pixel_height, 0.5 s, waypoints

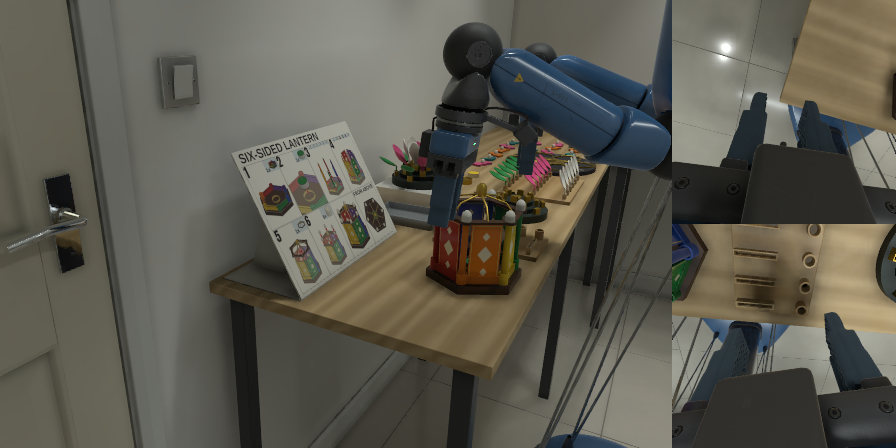R 423 296 1209, 0 100 0, 25 0 97, 70. L 154 257 753, -11 99 0, 42 4 91, 31. Base. Camera 489, 0 34 94, 100 0 0

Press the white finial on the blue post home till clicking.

done
